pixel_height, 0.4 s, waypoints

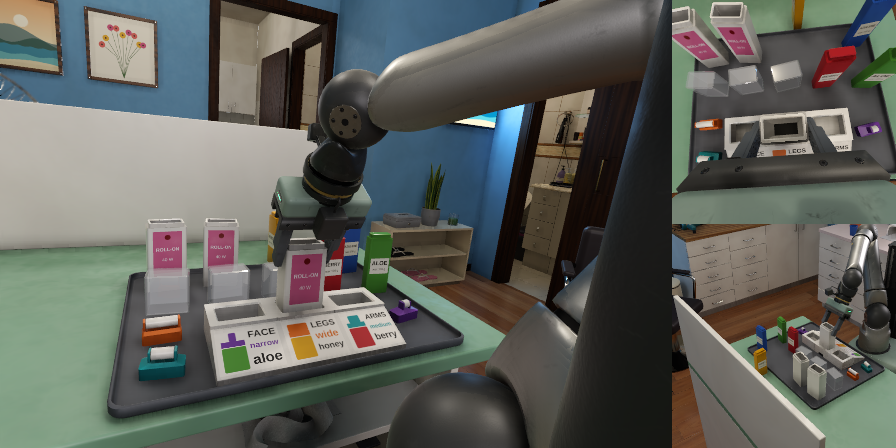R -33 158 491, -23 86 47, 90 1 43, 60. Base. Camera 277, 2 22 98, 100 -9 0

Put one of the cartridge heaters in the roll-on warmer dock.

R302254119500500500514 B500500500
